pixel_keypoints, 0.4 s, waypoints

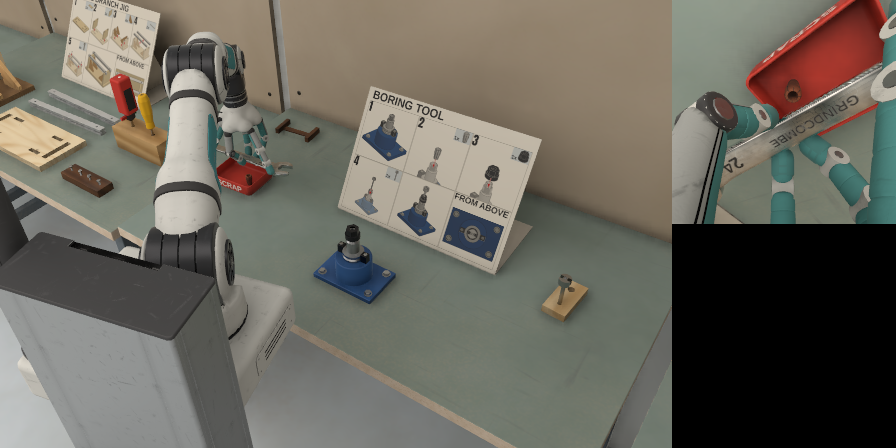R -220 -169 1691, 11 79 61, 55 -56 62, 25, tips 0 -20 146, 99 -32 141, 12 16 146, -13 16 146, -100 -33 140. Base. Camera 1864, -5 -76 -64

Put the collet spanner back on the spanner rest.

R397341521404407523410398518t500513493i501500499m502493498r501490496l500500501 B500500500
